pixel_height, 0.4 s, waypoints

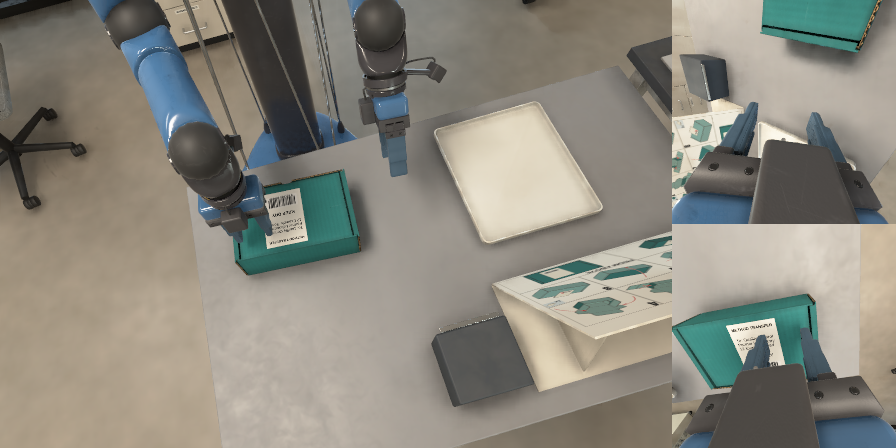R -213 681 315, 5 100 -6, -98 4 -18, 43. L 38 658 430, 9 86 -50, -15 50 85, 66. Base. Camera 805, -9 90 42, 100 10 0

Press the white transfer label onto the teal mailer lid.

R284233101503500505500 L393158148 B500500500
